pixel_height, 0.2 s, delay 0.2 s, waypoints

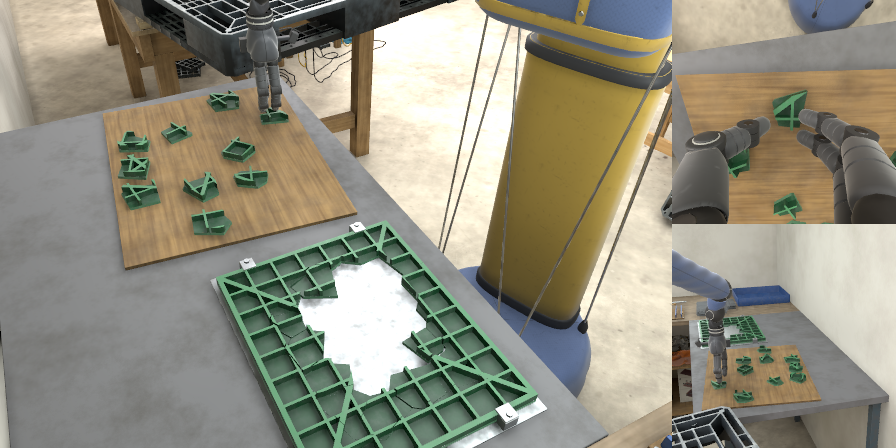R -167 691 1269, 0 100 -1, 27 -1 -96, 36, tips 0 -30 176, 15 29 178, -15 29 178. Base. Camera 754, 0 65 76, 100 0 0

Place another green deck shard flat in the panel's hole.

R266103047500499500499i500500500m500500500 B500501500
